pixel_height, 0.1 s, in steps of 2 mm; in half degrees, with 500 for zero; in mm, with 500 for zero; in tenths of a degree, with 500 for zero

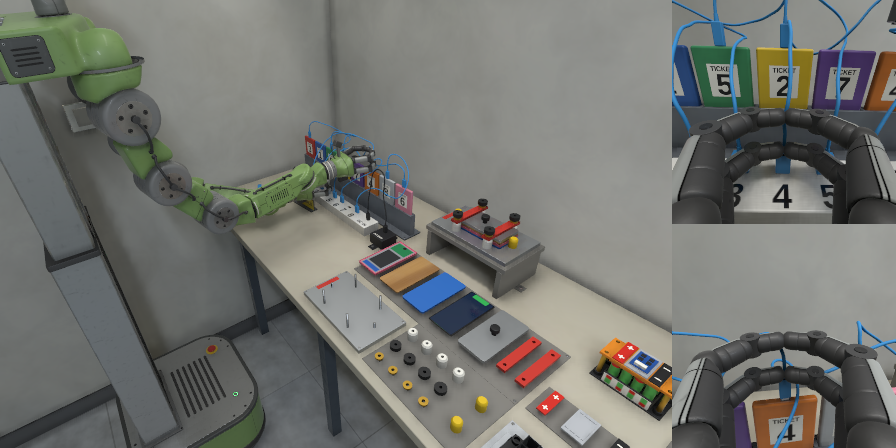R 91 540 1258, 88 -8 47, 47 -1 -88, 0, tips 18 -5 132, 18 6 132, -18 7 131, -18 -8 131. L -64 671 1349, 83 0 56, 56 0 -83, 0, tips 18 6 131, 18 -6 131, -18 -7 132, -18 8 131. Base. Camera 1557, -3 54 84, 100 5 0

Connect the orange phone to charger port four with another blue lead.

R371156504500508504501t500505496i500492495m500494496r500506497 L328179443500500500501t500492494i500513491m500514491r500486491 B500500500
